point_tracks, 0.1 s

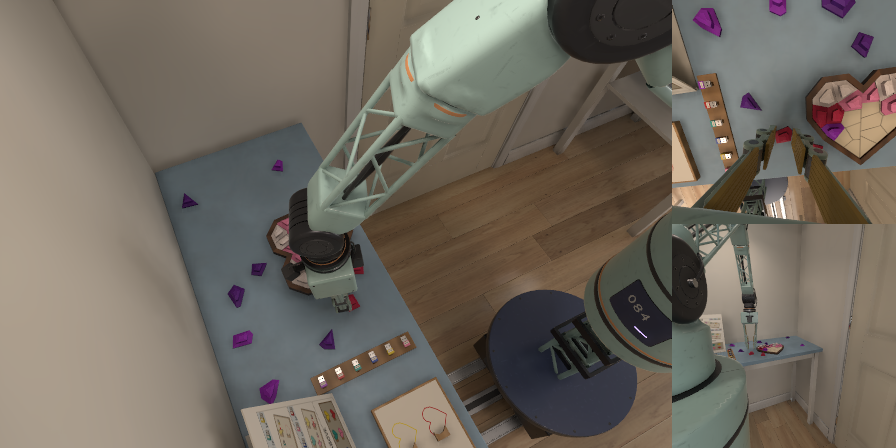R 12 158 977, 13 47 87, -17 -86 49, 32. Base. Camera 986, 1 -50 -87
0: (333.5, 274.3, 0.872)
1: (342.7, 305.7, 0.964)
2: (338.6, 283.6, 0.990)
base: (0.000, 0.000, 0.000)

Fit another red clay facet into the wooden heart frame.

0: (341.3, 276.3, 0.887)
1: (349.6, 307.1, 0.978)
2: (345.4, 285.3, 1.004)
